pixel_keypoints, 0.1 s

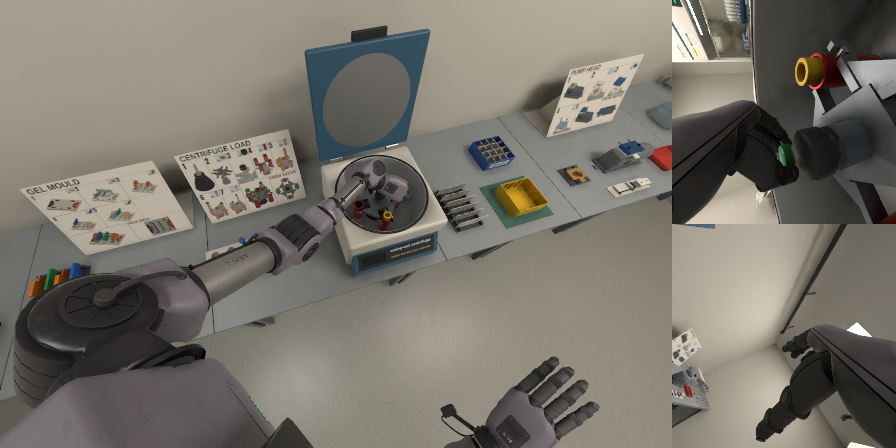R 394 304 449, 90 -21 37, 0 -86 -51, 96, tips 15 -12 123, 26 105 124, 5 106 125, -16 106 122, -40 102 103. L 239 -129 887, 50 -26 82, -73 -64 25, 27, tips 15 -24 124, 22 -66 126, 5 -67 125, -12 -43 55, -28 -40 51. Base. Camera 930, 0 -43 -90

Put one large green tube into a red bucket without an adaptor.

R665787500i500500500r500500500 L551457508559444505566453509t501486496i499510497m500506498r500500500l500500500 B500500500
